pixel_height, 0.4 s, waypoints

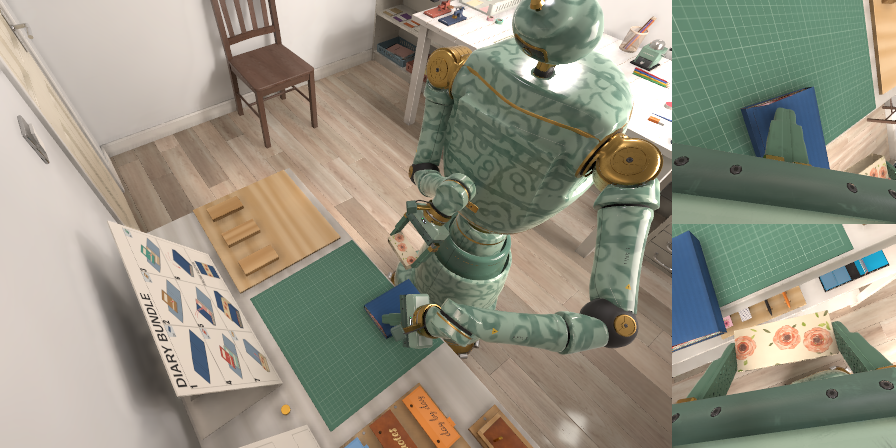R 191 829 566, -48 85 -20, -41 -2 91, 100. L 126 832 363, -51 78 37, -3 -45 89, 0. Base. Camera 870, 0 79 62, 100 0 0

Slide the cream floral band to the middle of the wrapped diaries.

R428268034501486495490 L387319035499500500500 B500500500
